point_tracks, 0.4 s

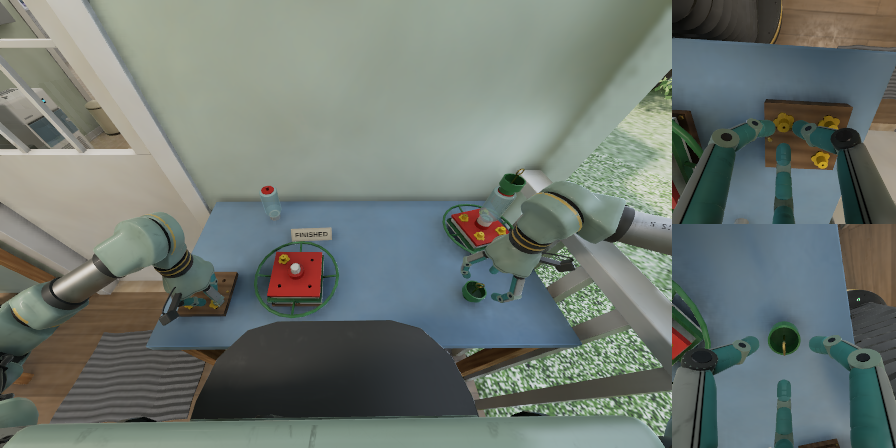R 363 133 553, 0 66 75, -77 48 -42, 65, tips 0 -40 147, 35 20 147, -35 20 147. L -310 180 564, 1 66 75, -83 42 -36, 24, tips 0 20 147, 17 -10 147, -17 -10 147. Base. Camera 598, 0 -66 -75
0: (514.9, 249.9, 0.462)
1: (493.9, 268.4, 0.571)
2: (476.3, 288.7, 0.535)
3: (0.000, -0.040, 0.147)
4: (0.035, 0.020, 0.147)
5: (-0.035, 0.020, 0.147)
10: (184.6, 271.8, 0.474)
11: (199.6, 300.8, 0.556)
12: (218.1, 291.2, 0.572)
13: (0.000, 0.020, 0.147)
14: (0.017, -0.010, 0.147)
15: (-0.017, -0.010, 0.147)
base: (0.000, 0.000, 0.000)

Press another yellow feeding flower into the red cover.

0: (515.0, 249.9, 0.462)
1: (494.0, 268.4, 0.570)
2: (476.4, 288.7, 0.535)
3: (0.000, -0.041, 0.147)
5: (-0.035, 0.021, 0.147)
10: (186.5, 274.0, 0.480)
11: (201.0, 302.4, 0.562)
12: (219.3, 292.9, 0.578)
14: (0.018, -0.010, 0.146)
